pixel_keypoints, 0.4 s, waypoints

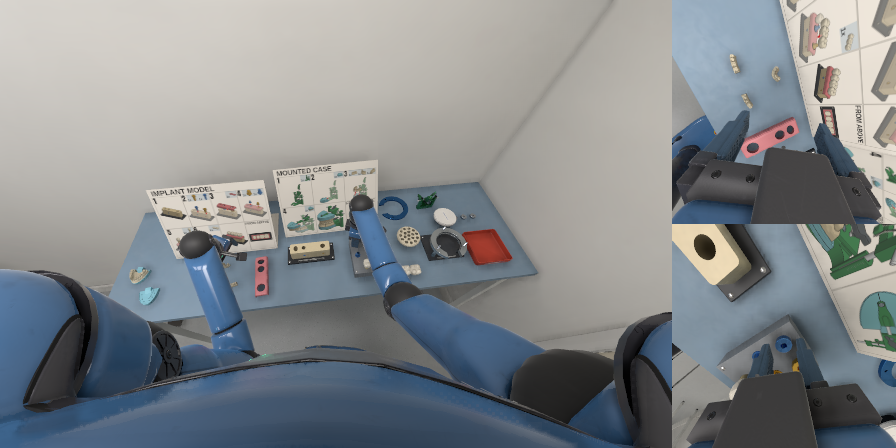R 82 66 911, 0 56 83, 27 -80 54, 35. L -381 115 775, -15 27 95, 35 -89 31, 94. Base. Camera 1717, 0 -56 -83

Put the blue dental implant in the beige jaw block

R521503520 L377540501 B500500500
